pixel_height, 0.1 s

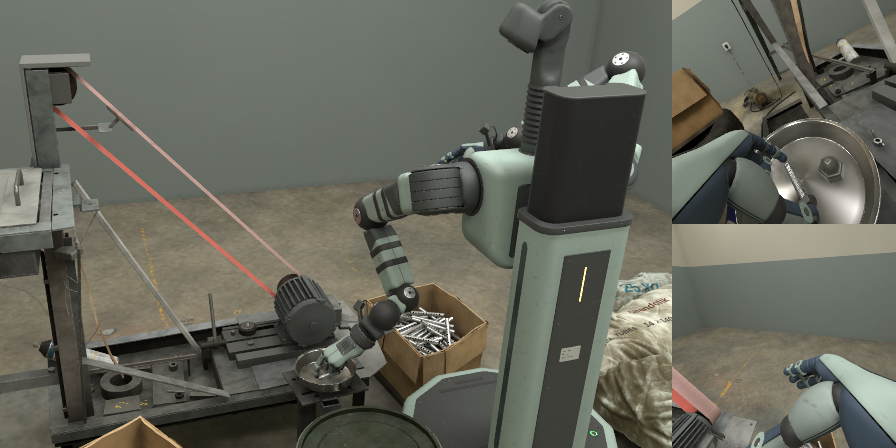R 319 636 1843, -74 65 -18, -22 1 98, 81, tips 13 -10 103, 18 89 104, 3 90 105, -11 90 102. L 13 1020 1458, -21 94 29, 83 2 55, 38, tips 12 -5 105, 13 -73 105, 5 -38 53, -8 -36 47. Camera 1130, 1 40 92, 100 -3 0

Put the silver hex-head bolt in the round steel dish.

R448167494 L328360135500501500505t500505500i500495500m500500501r500500502
